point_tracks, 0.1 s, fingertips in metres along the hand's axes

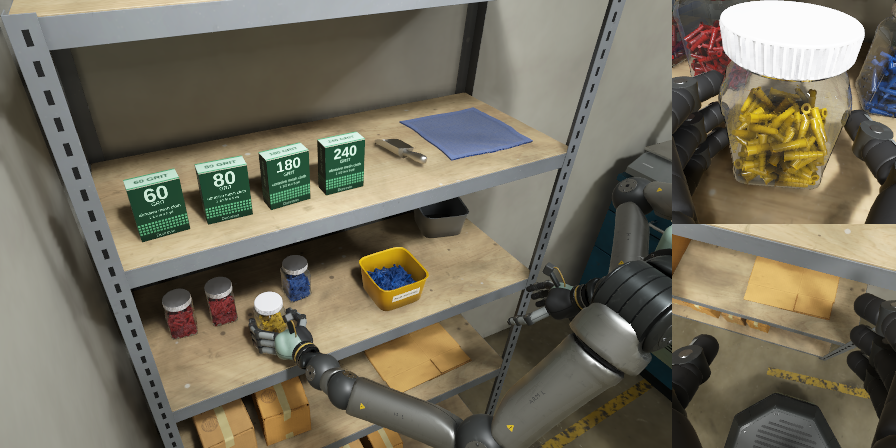R 475 210 1205, -47 28 84, 71 -45 55, 95, tips 0 -58 145, 23 55 147, 0 55 147, -23 55 147. L -161 247 1220, -57 -31 76, 81 -34 47, 83, tips 0 53 145, 23 -48 147, 0 -48 147, -23 -48 147. Camera 957, 0 -81 -58
0: (567.0, 299.8, 1.105)
1: (513.4, 319.8, 1.174)
2: (536.2, 294.8, 1.237)
3 thumb: (0.000, -0.058, 0.145)
4 index: (0.023, 0.055, 0.147)
5 middle: (0.000, 0.055, 0.147)
6 ring: (-0.023, 0.055, 0.147)
10: (295.7, 344.7, 1.129)
11: (288.9, 312.0, 1.244)
12: (253.2, 329.8, 1.196)
13 thumb: (0.000, 0.053, 0.145)
14 index: (0.023, -0.048, 0.147)
15 middle: (0.000, -0.048, 0.147)
16 ring: (-0.023, -0.048, 0.147)

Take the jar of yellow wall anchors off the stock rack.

0: (567.0, 299.9, 1.105)
1: (513.4, 319.8, 1.174)
2: (536.1, 294.8, 1.237)
5 middle: (0.000, 0.056, 0.147)
6 ring: (-0.023, 0.056, 0.147)
10: (295.5, 344.3, 1.131)
11: (287.4, 312.4, 1.244)
12: (254.6, 328.8, 1.199)
13 thumb: (0.000, 0.050, 0.145)
14 index: (0.023, -0.043, 0.147)
15 middle: (0.000, -0.043, 0.147)
16 ring: (-0.023, -0.043, 0.147)
